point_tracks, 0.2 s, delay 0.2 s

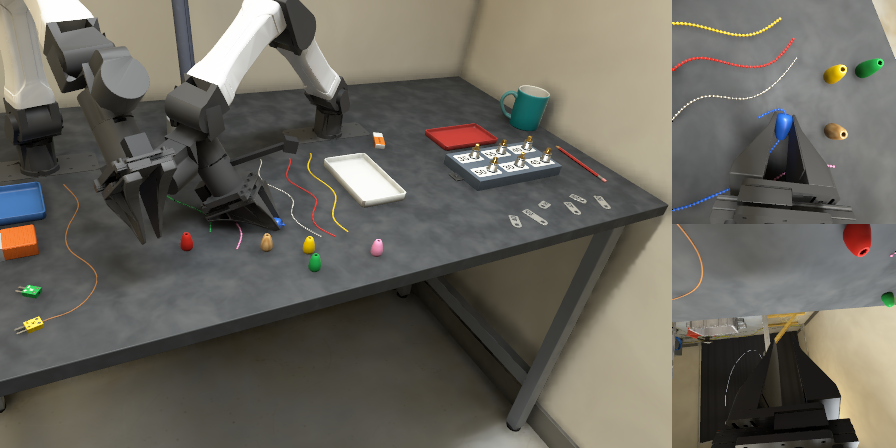R -259 13 788, 41 91 2, 71 -33 62, 21. L -104 -4 982, 42 78 46, -12 55 -83, 19. Camera 582, 12 -81 -57
0: (111.8, 152.8, 0.786)
1: (134.0, 237.2, 0.776)
2: (161.1, 227.1, 0.801)
10: (239.8, 162.8, 0.927)
11: (272.1, 226.8, 0.966)
12: (276.9, 214.5, 0.998)

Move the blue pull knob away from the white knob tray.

0: (111.8, 152.9, 0.786)
1: (134.0, 237.2, 0.776)
2: (161.1, 227.2, 0.801)
10: (239.6, 163.0, 0.925)
11: (270.1, 231.4, 0.952)
12: (277.9, 212.7, 1.003)
